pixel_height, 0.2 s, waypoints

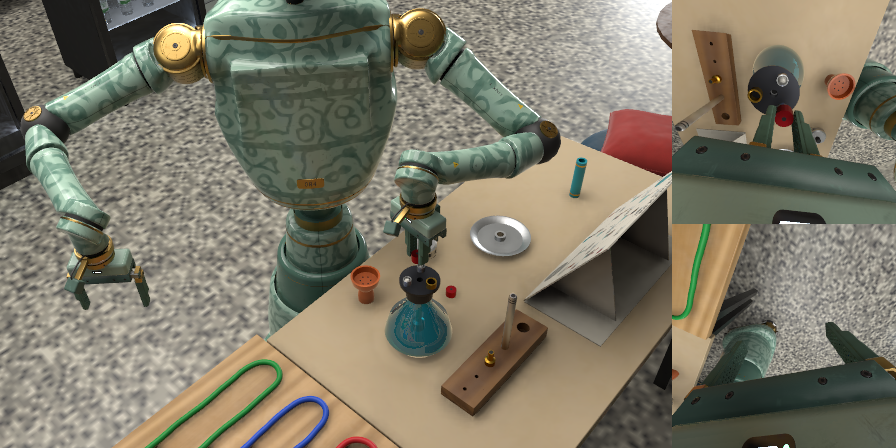R -498 1000 918, 0 100 0, -100 0 -2, 110. L 106 981 995, 1 100 1, -61 0 79, 24. Base. Camera 1213, -4 67 74, 100 6 0

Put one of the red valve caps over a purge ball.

R114300213 L416253232500499500496 B500500500
